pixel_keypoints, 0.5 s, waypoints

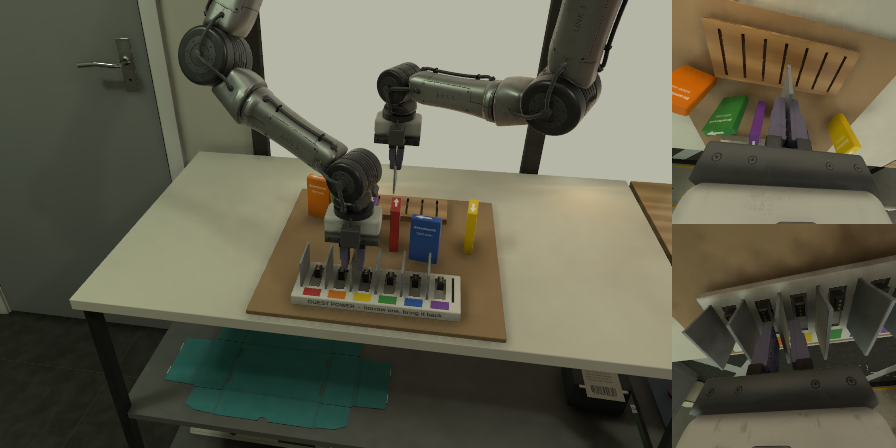R 32 64 1031, 1 84 54, 99 8 -15, 17. L 131 -137 1229, 1 84 54, 98 9 -15, 3. Base. Camera 692, -1 -84 -54

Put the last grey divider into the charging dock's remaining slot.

R517467499 L585317385584404391577403391 B500500500
